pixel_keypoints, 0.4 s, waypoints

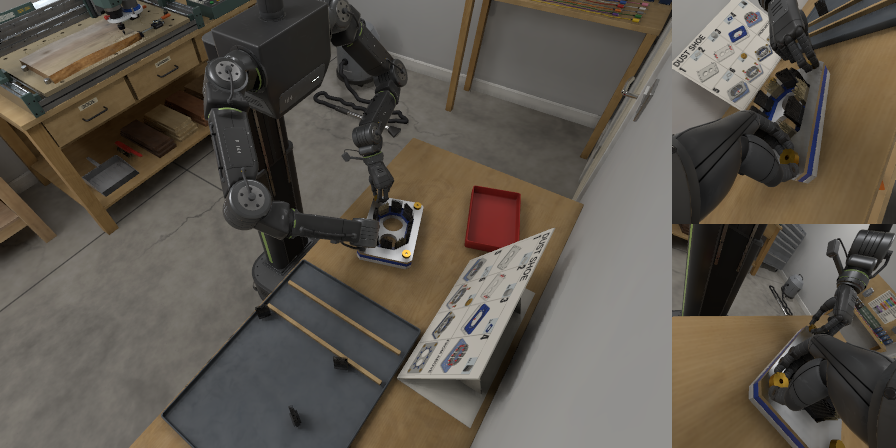R 79 57 1195, 6 63 77, 12 -77 62, 16, tips 14 25 104, 20 53 105, 6 55 105, -8 35 48, -18 35 43. L 134 -88 1309, 5 63 77, -46 -67 58, 16, tips 12 -24 104, 20 -53 105, 5 -54 105, -8 -35 47, -18 -35 43. Base. Camera 1873, -5 -63 -78

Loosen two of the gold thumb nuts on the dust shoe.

R526488499526532504525523496t499513496i499492498m499492497r500501499l500500500 L542417500538455496543461503t502488497i499505499m500506498r500500500l500500500 B500500500
